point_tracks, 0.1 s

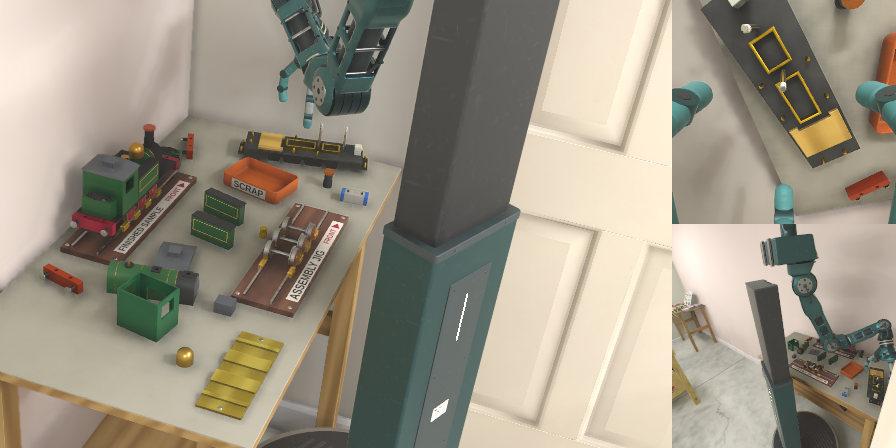R -53 -245 2084, -12 84 53, -89 14 -44, 122, tips 0 -69 153, 60 35 152, -60 35 152. Base. Camera 1013, 12 -84 -52
0: (316.2, 52.5, 2.020)
1: (339.8, 102.8, 2.115)
2: (278.7, 109.0, 2.053)
3: (0.000, -0.069, 0.153)
4: (0.060, 0.035, 0.152)
5: (-0.060, 0.035, 0.152)
base: (0.000, 0.000, 0.000)

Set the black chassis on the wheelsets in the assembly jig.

0: (315.1, 55.1, 2.024)
1: (338.1, 105.2, 2.119)
2: (277.6, 111.4, 2.056)
3: (0.000, -0.069, 0.152)
4: (0.059, 0.035, 0.152)
